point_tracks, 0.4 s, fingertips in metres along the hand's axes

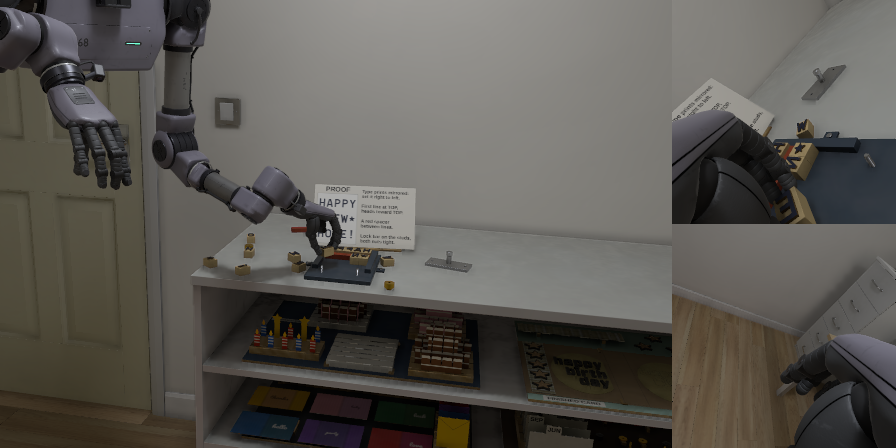R -369 -79 1058, -3 97 26, 77 19 -61, 96, tips 15 -12 123, 26 105 124, 5 106 125, -16 106 122, -40 102 103. L -25 57 1668, 15 91 38, -77 34 -53, 27, tips 15 -26 125, 22 -68 125, 5 -68 125, -12 -42 56, -28 -39 51. Base. Camera 558, 4 -96 -26
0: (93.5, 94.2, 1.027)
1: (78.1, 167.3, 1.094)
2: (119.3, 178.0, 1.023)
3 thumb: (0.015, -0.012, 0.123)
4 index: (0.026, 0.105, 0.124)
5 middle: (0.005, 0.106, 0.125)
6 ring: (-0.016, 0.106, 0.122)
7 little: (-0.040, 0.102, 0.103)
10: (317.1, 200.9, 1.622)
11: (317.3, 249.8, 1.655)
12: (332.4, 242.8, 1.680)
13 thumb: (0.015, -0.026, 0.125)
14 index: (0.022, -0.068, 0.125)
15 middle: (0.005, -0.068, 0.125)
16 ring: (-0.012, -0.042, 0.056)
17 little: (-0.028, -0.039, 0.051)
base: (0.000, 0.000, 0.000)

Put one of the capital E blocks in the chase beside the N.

0: (93.6, 94.2, 1.027)
1: (78.2, 167.2, 1.094)
2: (119.4, 178.1, 1.023)
10: (337.8, 201.4, 1.655)
11: (337.8, 247.5, 1.697)
12: (342.0, 241.3, 1.724)
13 thumb: (0.016, -0.034, 0.122)
14 index: (0.022, -0.065, 0.124)
15 middle: (0.005, -0.063, 0.124)
17 little: (-0.027, -0.040, 0.051)
